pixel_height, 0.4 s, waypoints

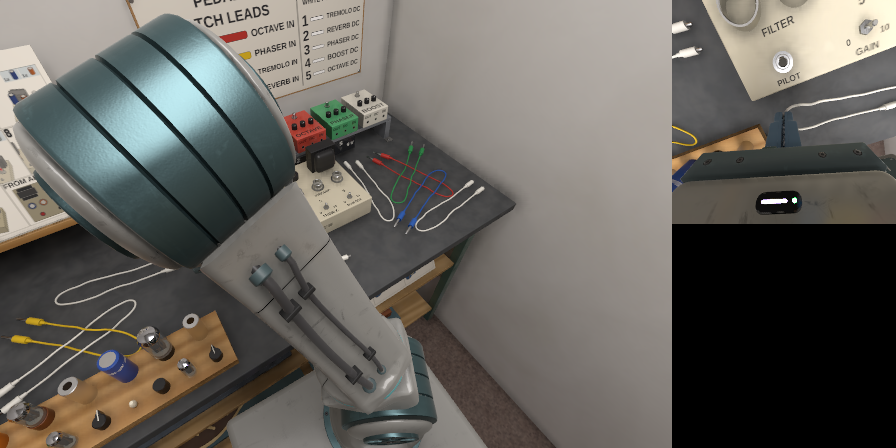R -210 585 361, -3 100 8, 96 0 28, 2. Base. Head -30 50. Camera 665, 0 76 65, 100 0 0

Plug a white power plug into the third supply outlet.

R210229221500499500498 B500500500
